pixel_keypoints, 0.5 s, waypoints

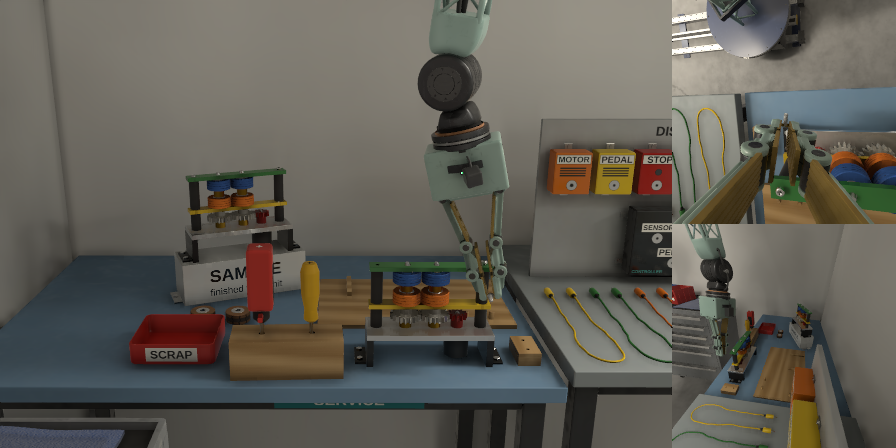R 251 98 1160, 23 94 26, -96 16 25, 9. Camera 563, 0 -96 -29

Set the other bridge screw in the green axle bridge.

R543462462573533503563535505
